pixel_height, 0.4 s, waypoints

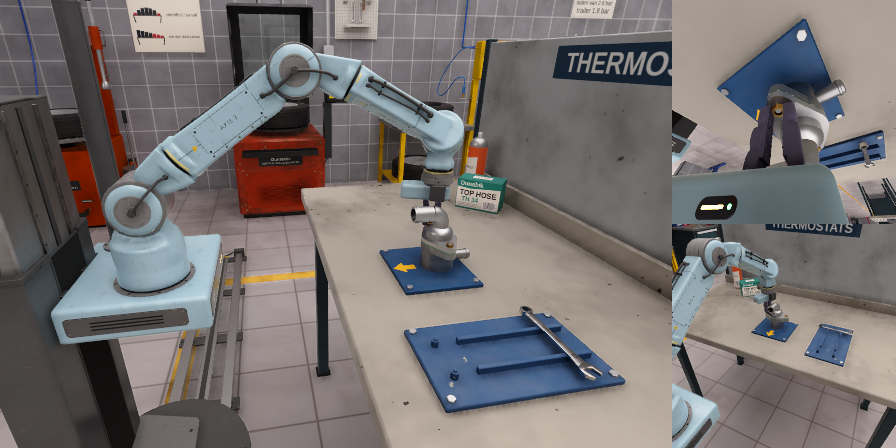R 223 341 829, 0 100 1, 98 0 -18, 12. Base. Camera 440, 0 39 92, 100 0 0

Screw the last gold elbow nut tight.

R431220098500609501488
